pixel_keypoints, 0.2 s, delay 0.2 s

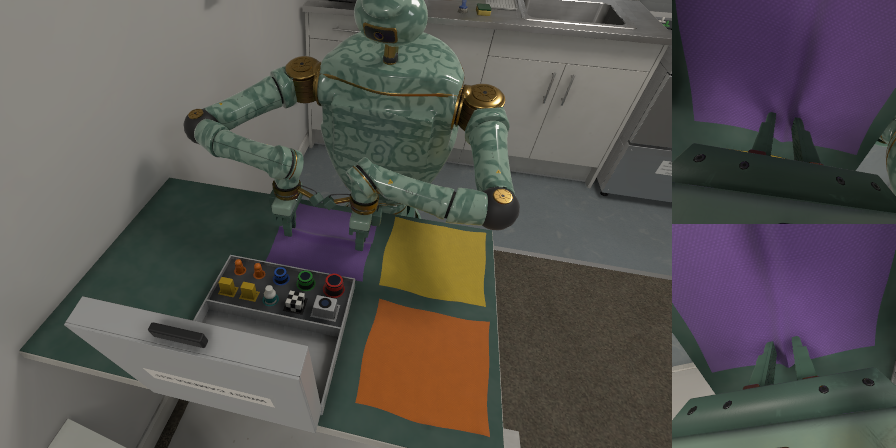R -123 10 1129, -2 73 69, -22 67 -71, 23. L 64 46 1095, -2 73 69, 23 -66 71, 24. Base. Camera 798, 1 -73 -69

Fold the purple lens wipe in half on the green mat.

R451454501455499499451512504 L526474501525519499522534504 B500500500
